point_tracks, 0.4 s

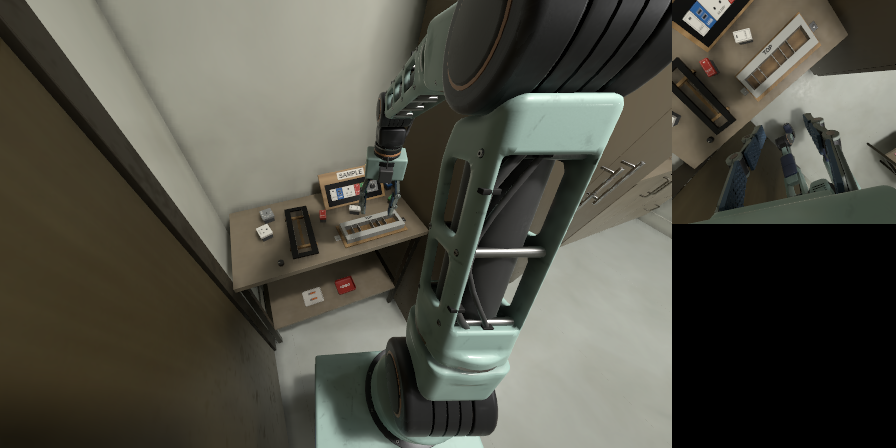R 124 -49 673, 1 67 74, 99 7 -7, 68. Base. Camera 725, 0 -66 -75
0: (382.1, 173.2, 0.584)
1: (361.4, 205.6, 0.676)
2: (391.0, 207.6, 0.670)
base: (0.000, 0.000, 0.000)

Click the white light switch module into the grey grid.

0: (355.4, 168.4, 0.608)
1: (338.9, 199.7, 0.702)
2: (367.1, 202.6, 0.693)
